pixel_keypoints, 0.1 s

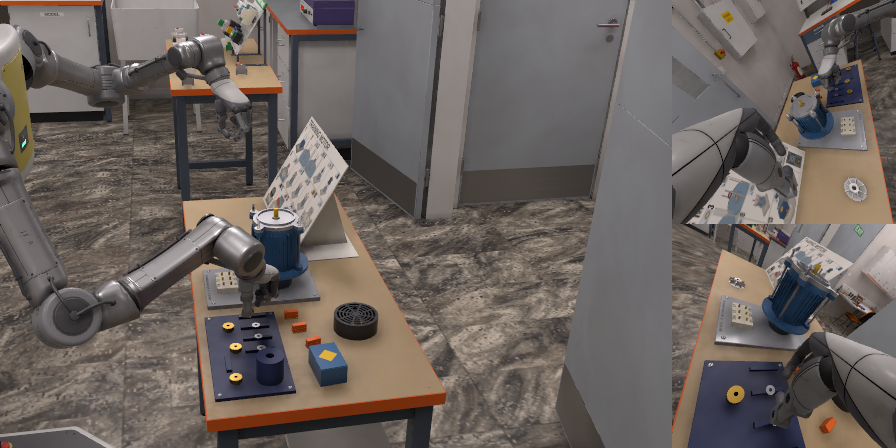R -179 187 1685, -9 88 46, 38 -40 83, 11, tips 16 31 122, 18 69 124, 7 47 80, -11 44 71. L -267 -220 1971, -3 91 42, -78 -29 56, 8, tips 17 -34 123, 18 -68 124, 7 -47 80, -11 -44 71. Base. Camera 963, 4 -90 -43

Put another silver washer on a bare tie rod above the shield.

R422561511417634512422626509t500502500i499500500m499500500r500499500 L395303500393371499399373501t499500500i500500500m500500500r500500500 B500500500
